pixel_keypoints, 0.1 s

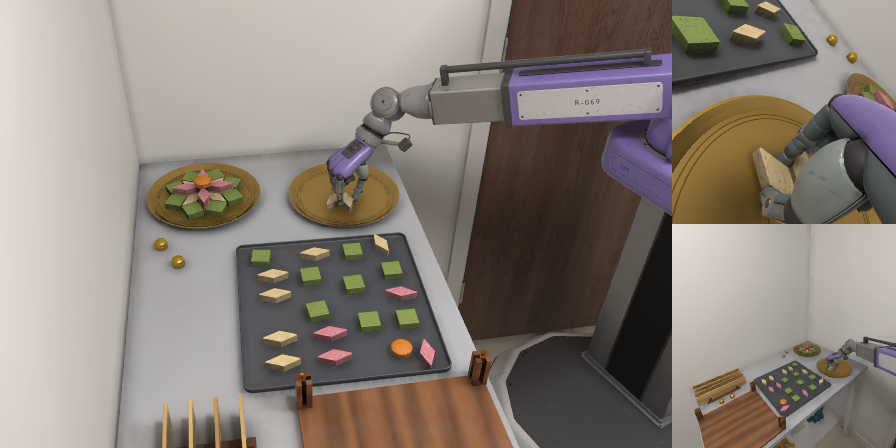R 26 -57 1555, -1 79 61, -85 32 -43, 6, tips 15 29 122, 15 67 123, 7 33 70, -8 29 65, -17 31 57. Camera 1753, 2 -79 -61

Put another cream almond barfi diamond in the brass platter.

R512392500516458501505464499t500499500i500501500m500500500r500500499l500500500
